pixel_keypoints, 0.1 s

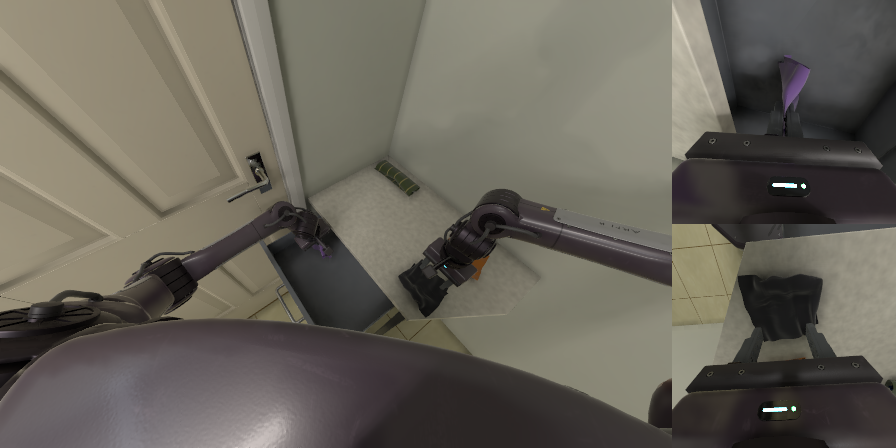R 277 143 632, 0 54 84, -59 -68 43, 62. L -67 64 834, 10 29 95, -79 61 -10, 3. Base. Head 9 57. Camera 1487, 0 -54 -84

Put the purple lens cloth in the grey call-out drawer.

L473515504478529504481525503 B500500500
